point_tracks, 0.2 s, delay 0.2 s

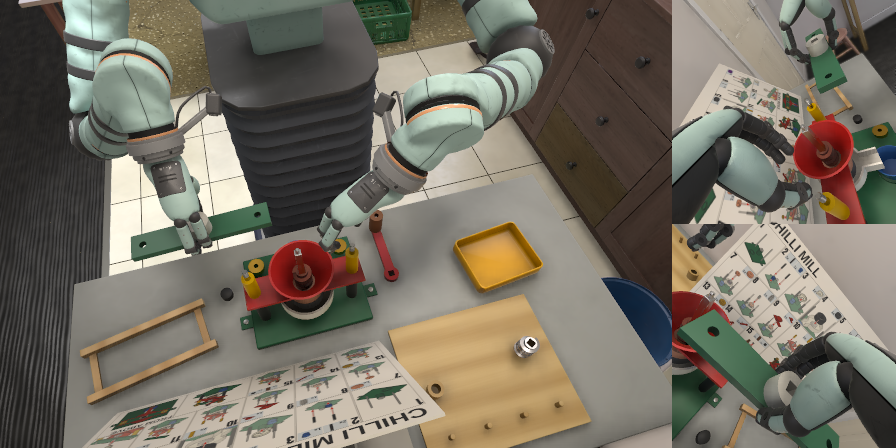R -185 8 581, 3 53 85, 26 82 -52, 31, tips 12 17 104, 18 60 105, 3 60 105. L 12 8 570, -9 44 90, 77 -54 34, 32, tips 13 -17 104, 18 -62 105, 4 -62 105. Base. Camera 734, -3 -53 -85
0: (168.1, 174.2, 0.479)
1: (198.7, 213.8, 0.594)
2: (202.2, 244.3, 0.568)
3: (0.012, 0.017, 0.104)
4: (0.018, 0.060, 0.105)
5: (0.003, 0.060, 0.105)
10: (356.0, 182.2, 0.462)
11: (358.4, 218.4, 0.579)
12: (329.0, 239.3, 0.561)
13: (0.013, -0.017, 0.104)
14: (0.018, -0.062, 0.105)
15: (0.004, -0.062, 0.105)
base: (0.000, 0.000, 0.000)

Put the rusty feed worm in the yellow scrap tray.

0: (98.4, 176.5, 0.504)
1: (140.3, 218.1, 0.616)
2: (140.9, 238.6, 0.597)
3: (0.014, 0.035, 0.100)
4: (0.018, 0.048, 0.102)
5: (0.004, 0.055, 0.104)
10: (307.1, 205.1, 0.457)
11: (312.8, 230.7, 0.577)
12: (279.9, 249.7, 0.559)
14: (0.017, -0.062, 0.105)
